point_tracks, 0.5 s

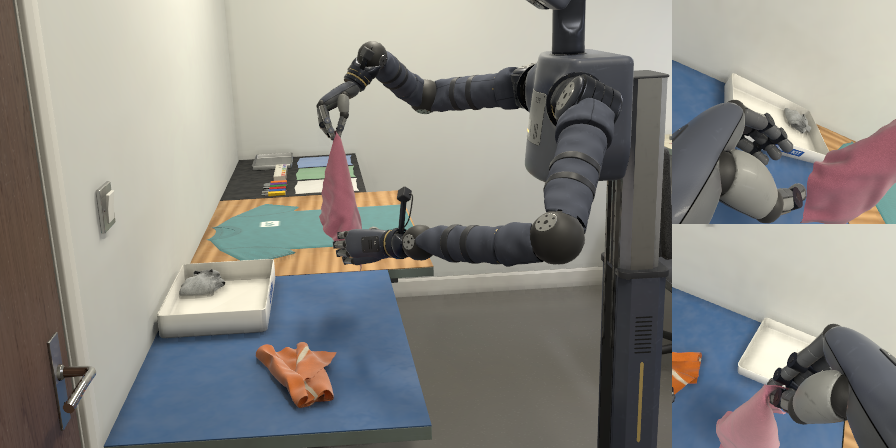R -2 -215 1961, 7 99 -12, -100 7 -1, 0, tips 15 42 124, 22 52 126, 5 45 124, -12 47 121, -28 49 109. L 46 30 1838, -10 -1 99, 99 -8 10, 35, tips 15 -22 124, 21 -72 125, 4 -71 125, -12 -71 121, -27 -74 109. Base. Camera 748, -6 -96 -26
0: (331.0, 85.6, 1.975)
1: (338.4, 133.6, 1.961)
2: (330.2, 134.1, 1.961)
3: (0.015, 0.042, 0.124)
4: (0.022, 0.052, 0.126)
5: (0.005, 0.045, 0.124)
6: (-0.012, 0.047, 0.121)
7: (-0.028, 0.049, 0.109)
10: (362.6, 237.8, 1.718)
11: (367.4, 235.4, 1.840)
12: (343.5, 237.5, 1.835)
13: (0.015, -0.022, 0.124)
14: (0.021, -0.072, 0.125)
15: (0.004, -0.071, 0.125)
16: (-0.012, -0.071, 0.121)
17: (-0.027, -0.074, 0.109)
base: (0.000, 0.000, 0.000)

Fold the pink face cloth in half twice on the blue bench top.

3: (0.016, 0.061, 0.117)
4: (0.020, 0.037, 0.120)
5: (0.005, 0.043, 0.123)
